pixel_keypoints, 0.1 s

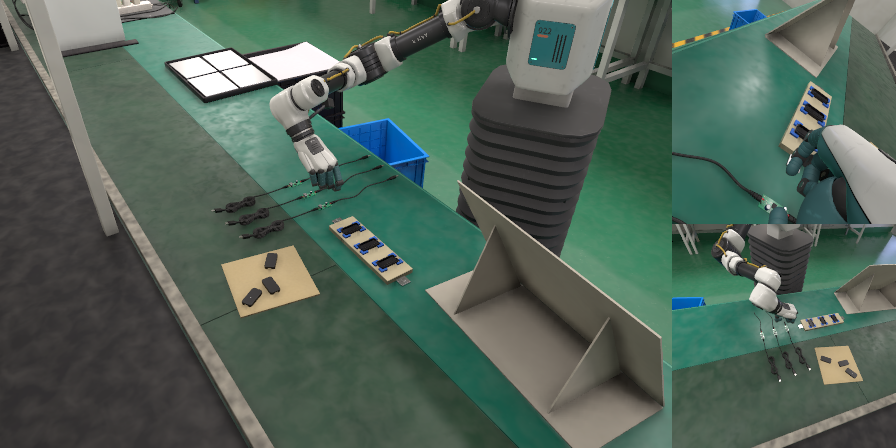R -20 -93 1357, 11 77 63, 59 46 -66, 20, tips 17 23 106, 17 71 108, 6 44 74, -10 40 66, -21 39 60. Base. Camera 810, -1 -79 -61

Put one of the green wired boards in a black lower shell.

R483384501483441502494452498t500500500i500501500m500500499l500500500 B500500500
